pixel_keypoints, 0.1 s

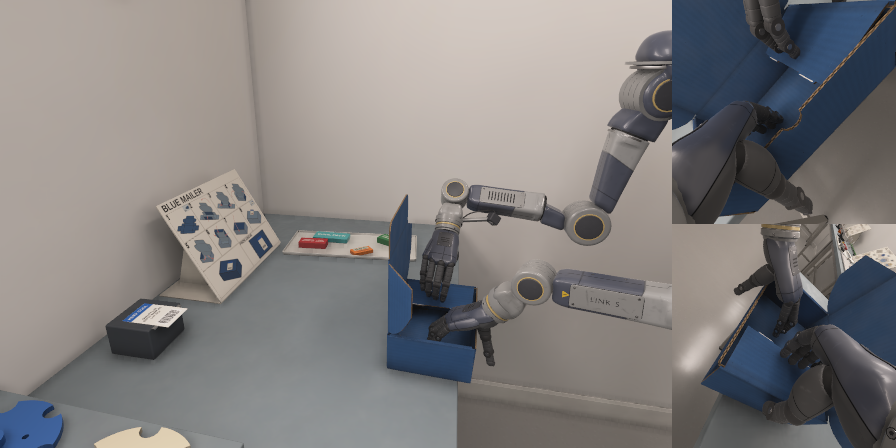R 257 156 1034, -7 95 31, -35 27 -90, 61, tips 15 9 125, 21 86 126, 4 84 125, -12 84 121, -27 86 109. L 268 268 913, 0 93 36, 83 20 -52, 96, tips 15 12 123, 21 -106 124, 4 -106 125, -13 -106 121, -28 -105 102. Base. Camera 1388, -3 -94 -35

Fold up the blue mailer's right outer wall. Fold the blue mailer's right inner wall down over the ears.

R611539502605595505601617513t500504500i500496500m500496500r500496500l500496500 L629620503653704501602681499t500500500i500500501m501515503r500500500l500500500 B500500500
